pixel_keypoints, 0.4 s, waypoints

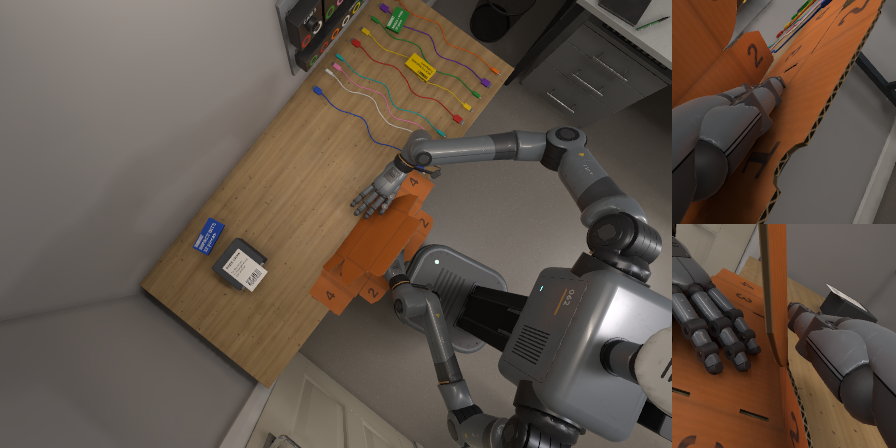R 146 -78 1230, -14 39 91, -74 57 -35, 23, tips 55 104 74, 32 134 105, 6 153 101, -22 144 97. L 166 85 1290, -22 -25 94, 21 93 29, 28, tips 58 -103 74, 33 -143 96, 6 -153 101, -22 -144 97. Base. Camera 2068, 0 -8 -100

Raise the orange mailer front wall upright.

R546422494538440497527454493t503499500i501508492m500499501r500499501 L561553508549544506547532511t501500500i498514513m500500500r500500500 B500500500
